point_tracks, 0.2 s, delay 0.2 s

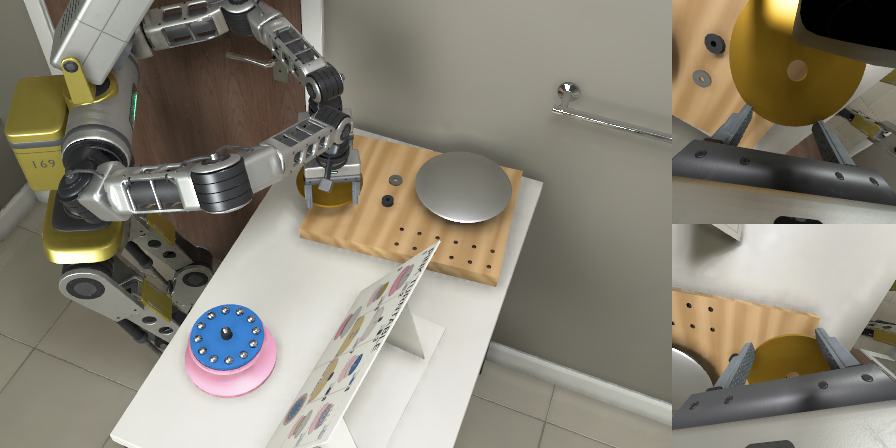R -8 -51 1567, 0 65 76, -99 8 -6, 84. L -20 -146 1646, 1 62 78, -99 9 -6, 83. Base. Camera 1307, -1 -64 -77
0: (330.9, 157.7, 1.476)
1: (356.1, 196.6, 1.571)
2: (306.6, 200.5, 1.564)
10: (324.7, 116.4, 1.552)
11: (302.4, 158.4, 1.643)
12: (349.1, 154.4, 1.649)
base: (0.000, 0.000, 0.000)

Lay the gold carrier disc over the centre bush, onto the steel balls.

0: (330.6, 141.6, 1.444)
1: (355.8, 181.7, 1.540)
2: (306.2, 185.5, 1.533)
10: (324.1, 101.7, 1.518)
11: (301.9, 145.9, 1.608)
12: (348.7, 142.0, 1.613)
